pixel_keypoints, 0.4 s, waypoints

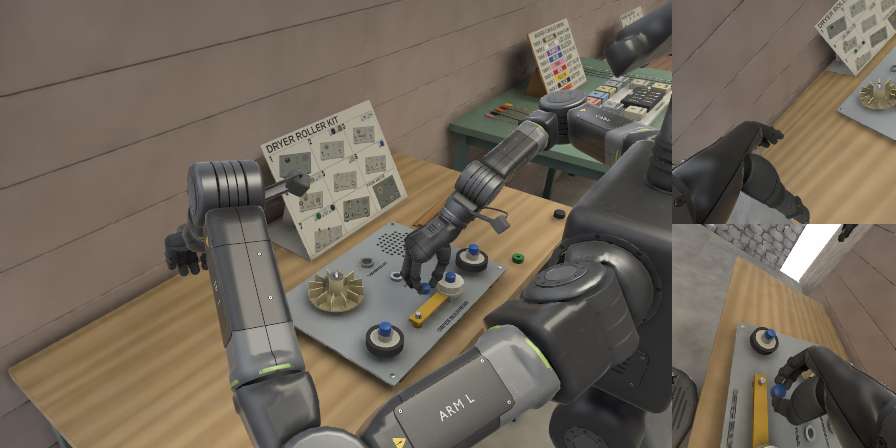R 176 119 1077, 0 85 52, -94 18 -30, 14, tips 15 31 124, 24 60 125, 6 60 125, -10 43 56, -22 42 51. L -164 84 762, 1 85 53, 58 42 -70, 96, tips 15 12 123, 21 -106 124, 4 -106 125, -13 -107 122, -28 -104 102. Base. Camera 774, -1 -85 -52

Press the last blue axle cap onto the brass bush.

R587542492586614491578618494t502515496i499492497m500494497r500500500l501499501 L371477500401620500366558500 B500500500
